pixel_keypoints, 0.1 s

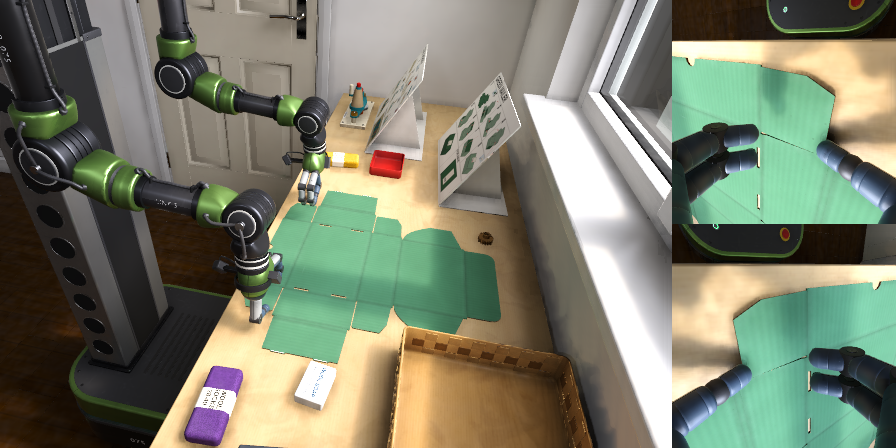R -136 142 925, 9 42 90, 18 -90 40, 47, tips 0 -36 133, 12 28 131, -12 28 131. L -69 -50 1190, -10 99 13, 18 -11 98, 47, tips 0 36 133, 12 -28 130, -12 -28 130. Base. Camera 698, 5 -80 -60

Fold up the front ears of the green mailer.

R420553491432602496437565490t500505499i500499500m500499500 L477393481474461476470463486t500497499i500500500m500500500 B500500500
